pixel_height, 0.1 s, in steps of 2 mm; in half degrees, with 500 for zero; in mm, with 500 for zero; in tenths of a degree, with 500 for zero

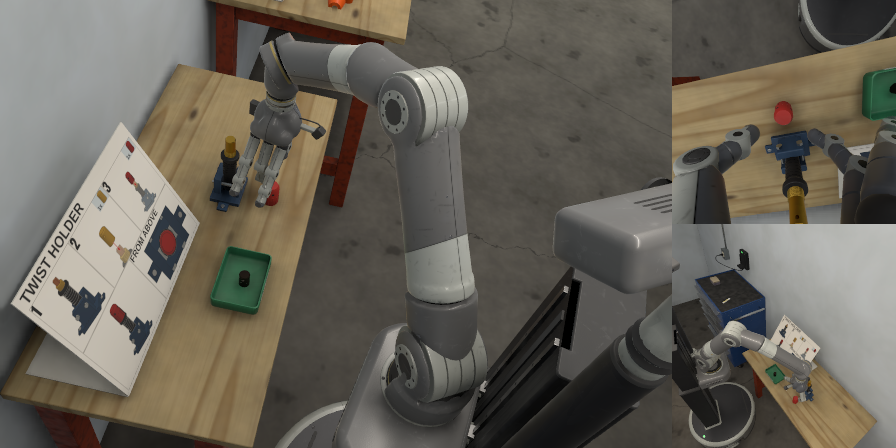R 14 992 963, 0 100 0, -40 0 -92, 65, tips 0 -45 175, 30 123 159, 0 43 178, -30 123 159. Base. Camera 1917, 12 77 63, 99 -15 0

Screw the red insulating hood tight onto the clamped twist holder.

R272170451501496500501t500500500i500502498m500500500r500502498 B500500500
